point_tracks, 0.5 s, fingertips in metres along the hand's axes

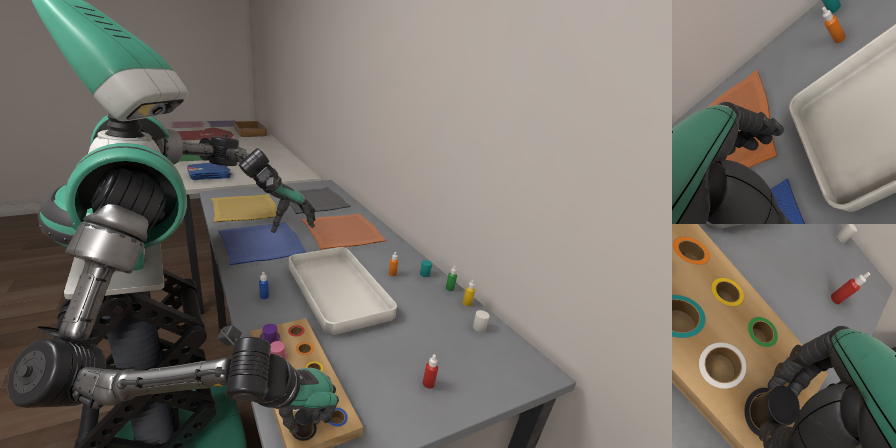R -53 334 639, -6 90 43, 76 -24 60, 25, tips 15 25 125, 24 64 126, 6 65 125, -10 43 56, -22 42 51. L -126 6 1103, -5 90 43, -90 14 -40, 96, tips 15 12 123, 21 -106 124, 4 -106 125, -13 -107 122, -28 -104 102. Base. Camera 1446, 5 -90 -43
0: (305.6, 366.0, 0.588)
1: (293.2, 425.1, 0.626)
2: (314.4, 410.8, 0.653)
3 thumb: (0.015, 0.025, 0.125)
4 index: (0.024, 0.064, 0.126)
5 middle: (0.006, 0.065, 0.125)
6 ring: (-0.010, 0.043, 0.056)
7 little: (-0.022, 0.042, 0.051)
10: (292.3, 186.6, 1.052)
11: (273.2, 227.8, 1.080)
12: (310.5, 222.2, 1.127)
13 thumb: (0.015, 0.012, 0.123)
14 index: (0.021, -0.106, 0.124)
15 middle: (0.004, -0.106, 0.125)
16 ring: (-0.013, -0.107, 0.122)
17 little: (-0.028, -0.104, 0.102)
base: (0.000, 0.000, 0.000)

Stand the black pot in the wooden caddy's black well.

0: (305.6, 367.5, 0.590)
1: (293.7, 426.2, 0.628)
2: (314.0, 412.4, 0.654)
6 ring: (-0.010, 0.042, 0.056)
7 little: (-0.021, 0.041, 0.051)
